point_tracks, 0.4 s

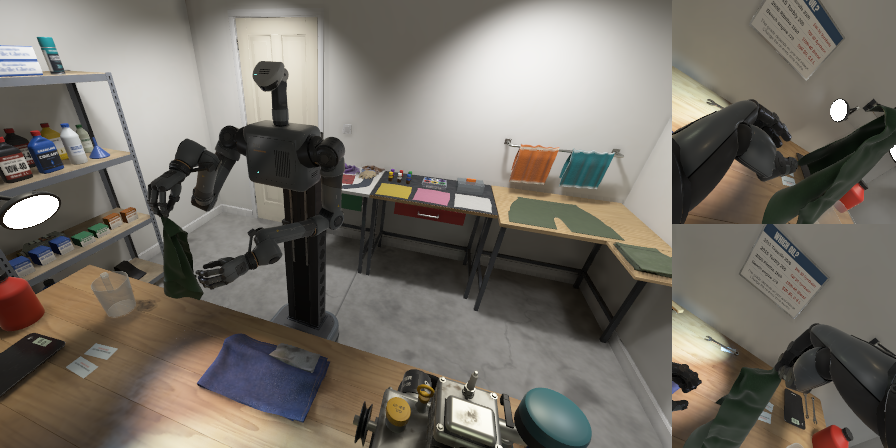R -529 -36 939, -13 97 19, -32 14 -94, 0, tips 17 51 119, 24 56 124, 6 57 126, -13 50 121. L -434 153 990, -99 10 12, 6 -46 89, 26, tips 17 -25 124, 25 -68 125, 6 -68 124, -15 -68 121. Base. Camera 924, 2 -87 -49
0: (167.0, 173.0, 0.916)
1: (168.5, 211.3, 0.948)
2: (163.1, 211.9, 0.929)
3: (0.017, 0.051, 0.119)
4: (0.024, 0.056, 0.124)
5: (0.006, 0.057, 0.126)
6: (-0.013, 0.050, 0.121)
10: (238.0, 266.4, 0.976)
11: (206.4, 265.4, 1.011)
12: (200.2, 273.7, 0.970)
13: (0.017, -0.025, 0.124)
14: (0.025, -0.068, 0.125)
15: (0.006, -0.068, 0.124)
16: (-0.015, -0.068, 0.121)
base: (0.000, 0.000, 0.000)

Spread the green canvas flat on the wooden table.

0: (166.8, 173.0, 0.917)
1: (168.4, 211.2, 0.948)
2: (162.9, 211.9, 0.929)
3: (0.022, 0.073, 0.106)
4: (0.022, 0.036, 0.115)
5: (0.006, 0.045, 0.119)
10: (231.5, 269.1, 0.991)
11: (198.4, 266.8, 1.015)
12: (192.8, 275.5, 0.975)
13: (0.017, -0.026, 0.124)
14: (0.026, -0.068, 0.125)
15: (0.006, -0.069, 0.124)
